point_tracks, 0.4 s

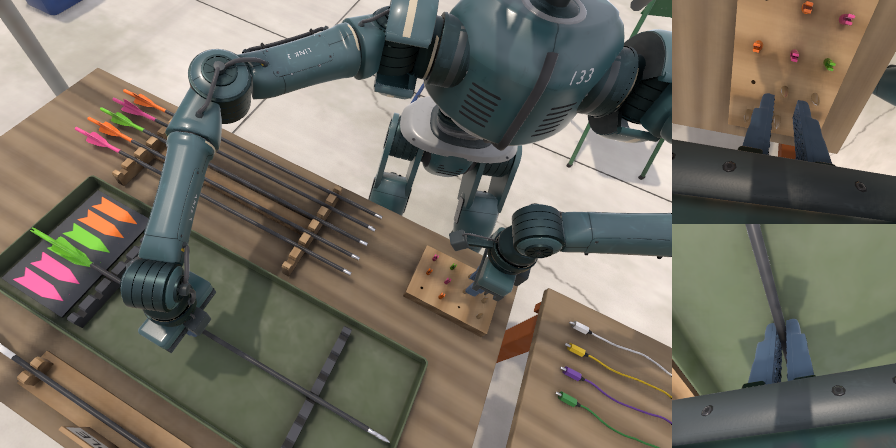R -249 181 653, -9 49 87, 46 -75 47, 7. L 265 113 702, -9 50 86, 46 -75 48, 20. Base. Camera 1517, 9 -49 -87
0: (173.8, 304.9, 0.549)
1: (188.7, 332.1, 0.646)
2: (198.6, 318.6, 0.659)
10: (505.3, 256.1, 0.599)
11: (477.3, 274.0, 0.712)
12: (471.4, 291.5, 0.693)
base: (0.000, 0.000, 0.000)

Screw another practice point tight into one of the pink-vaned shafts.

0: (176.3, 307.4, 0.560)
1: (191.8, 332.0, 0.660)
2: (199.0, 322.2, 0.669)
10: (505.3, 256.1, 0.599)
11: (477.3, 274.0, 0.712)
12: (471.4, 291.4, 0.693)
